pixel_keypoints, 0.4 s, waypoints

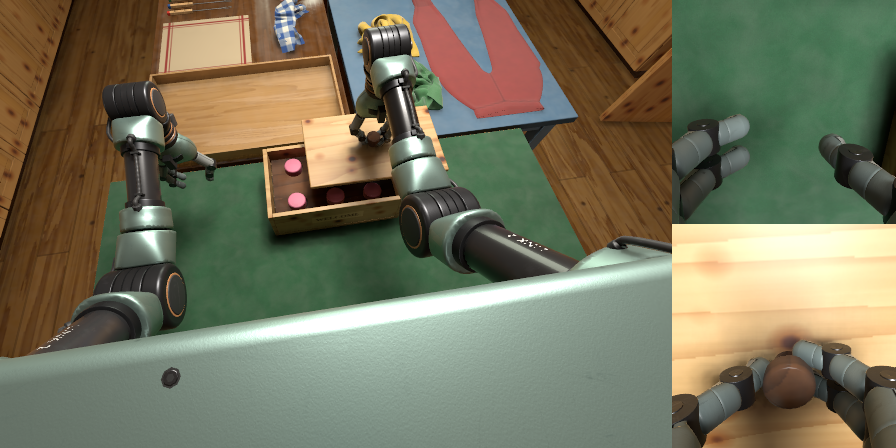R 86 -207 758, 0 41 91, 99 -14 6, 15, tips 0 -17 146, 12 14 146, -12 18 147. L -332 -108 736, -1 38 93, 99 -14 6, 46, tips 0 32 146, 12 -31 147, -12 -31 146. Base. Camera 769, 0 -41 -91

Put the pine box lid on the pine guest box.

R542313499531371500540370499t500508497i500494498m500491497 L335383500372427500347432500t500500500i500500500m500501500 B484541500
